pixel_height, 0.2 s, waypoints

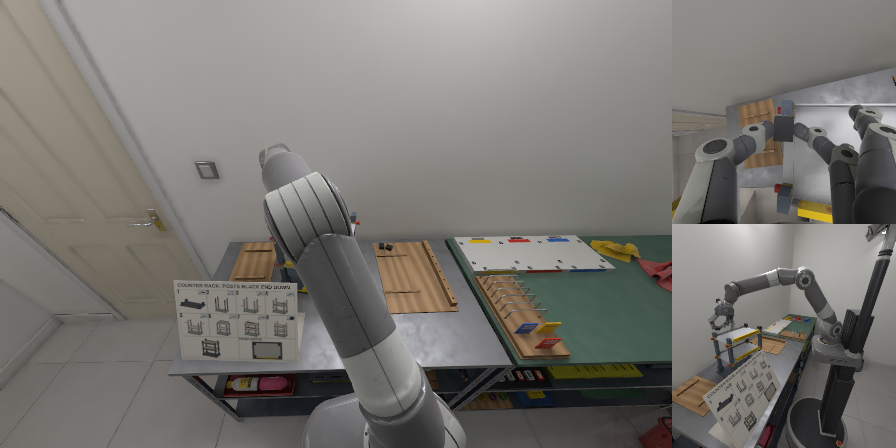R -199 514 762, -12 85 51, 95 24 -18, 23, tips 0 -24 176, 30 94 177, 0 21 178, -30 94 176. Base. Camera 906, 0 64 77, 100 0 0

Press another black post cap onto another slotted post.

R286201388500500500485t500505499i500501499m500493498r500501500 B500500500
